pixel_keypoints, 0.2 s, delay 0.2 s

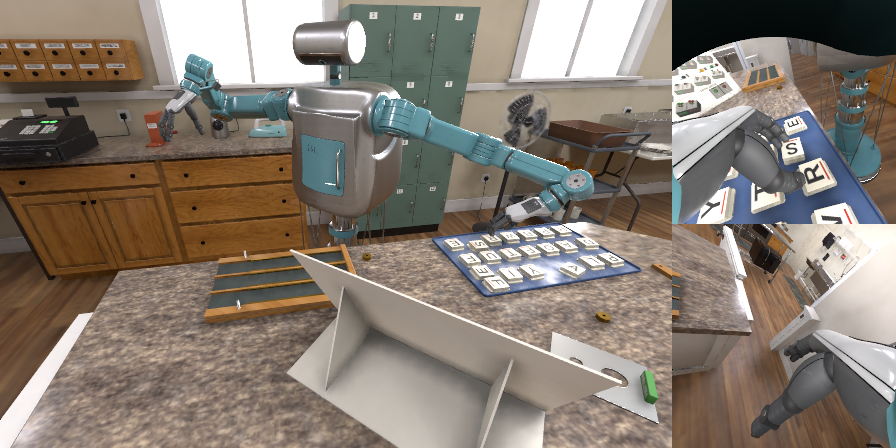R -502 -297 1027, 0 88 48, -63 37 -68, 96, tips 15 -12 123, 21 106 124, 4 106 125. L 503 14 948, -18 58 79, 94 -14 32, 51, tips 15 -14 124, 21 -80 125, 4 -80 125. Base. Camera 542, -1 -88 -48

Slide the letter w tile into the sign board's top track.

R340308500 L689442545683489516662492521t500500500i500500500m500500500 B500500500
